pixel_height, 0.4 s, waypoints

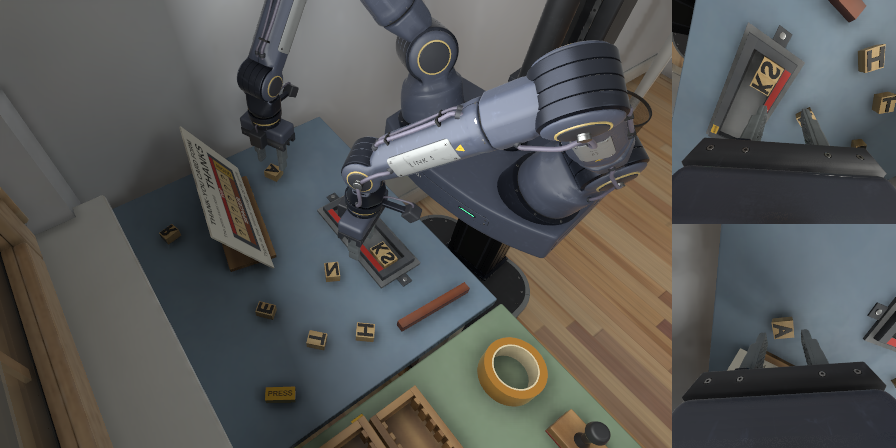R -142 793 758, 0 100 0, 86 0 -50, 48. L 56 766 510, 1 100 0, -48 1 -88, 48. Base. Camera 849, 1 81 59, 100 -1 0

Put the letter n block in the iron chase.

R271159056 L336253074500438500500 B500500500
